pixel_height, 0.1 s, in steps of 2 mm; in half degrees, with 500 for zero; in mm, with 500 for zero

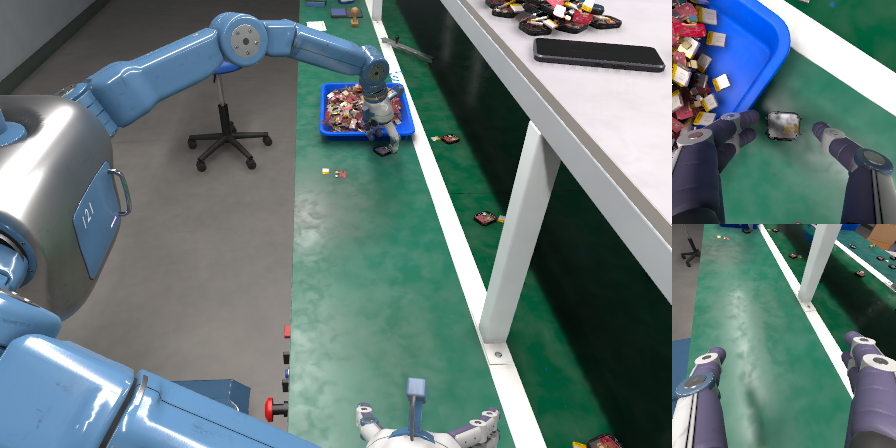R 104 549 339, 28 58 76, 96 -16 -23, 126, tips 0 -75 146, 12 74 147, -12 74 147. L 124 662 1212, 20 95 23, 55 9 -83, 60, tips 0 41 145, 12 -34 145, -12 -39 146. Camera 1448, 0 61 79, 100 0 0

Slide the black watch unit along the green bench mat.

R426417449500500500500 L382142388498500500506t500500500i500488502m500500500
